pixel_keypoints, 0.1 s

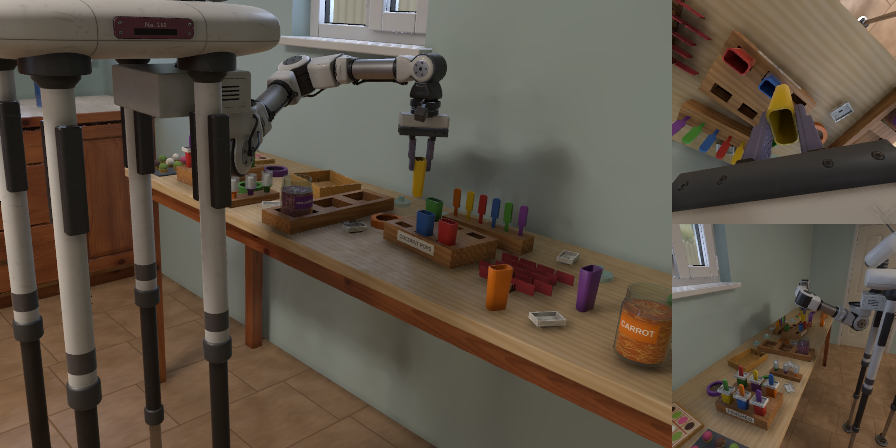R 197 -138 1513, -5 95 31, -100 -5 -1, 27. Base. Camera 1407, 4 -95 -31

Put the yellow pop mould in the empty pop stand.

R581338518585413520569413515 B500500500
